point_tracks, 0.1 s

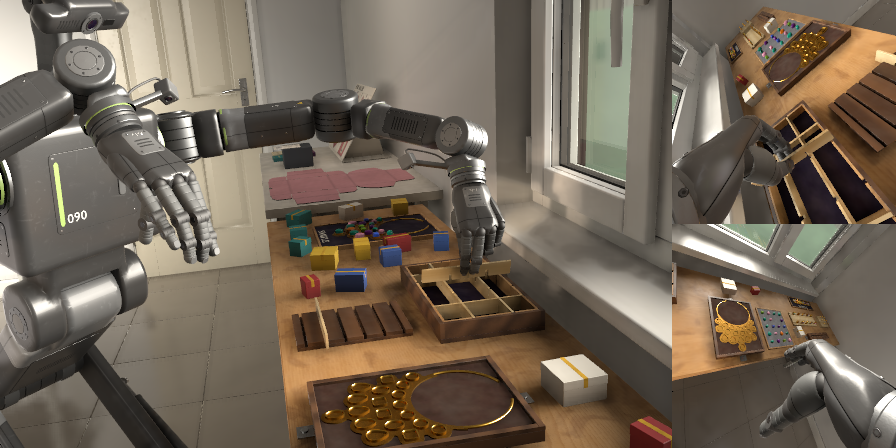R -192 21 747, 8 96 28, 79 11 -60, 96, tips 15 -12 123, 21 106 124, 4 106 125, -13 107 122, -28 104 102. L 226 72 1074, 6 92 40, -8 -39 92, 0, tips 16 -39 124, 23 -53 125, 8 -53 125, -10 -42 56, -22 -42 51. Base. Camera 466, -8 -96 -28
0: (158.7, 140.3, 0.714)
1: (145.0, 234.4, 0.782)
2: (206.8, 246.6, 0.712)
3: (0.015, -0.012, 0.123)
4: (0.021, 0.106, 0.124)
5: (0.004, 0.106, 0.125)
6: (-0.013, 0.107, 0.122)
7: (-0.028, 0.104, 0.102)
10: (467.9, 199.7, 1.026)
11: (465.0, 262.1, 1.083)
12: (468.1, 267.4, 1.065)
13: (0.016, -0.039, 0.124)
14: (0.023, -0.053, 0.125)
15: (0.008, -0.053, 0.125)
16: (-0.010, -0.042, 0.056)
17: (-0.022, -0.042, 0.051)
base: (0.000, 0.000, 0.000)

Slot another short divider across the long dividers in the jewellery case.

0: (158.4, 140.1, 0.713)
1: (144.7, 234.2, 0.782)
2: (206.6, 246.4, 0.712)
10: (474.0, 205.7, 1.028)
11: (470.3, 267.1, 1.087)
12: (474.1, 272.5, 1.069)
13: (0.017, -0.060, 0.115)
14: (0.021, -0.043, 0.121)
15: (0.005, -0.043, 0.120)
16: (-0.011, -0.042, 0.056)
17: (-0.021, -0.042, 0.051)
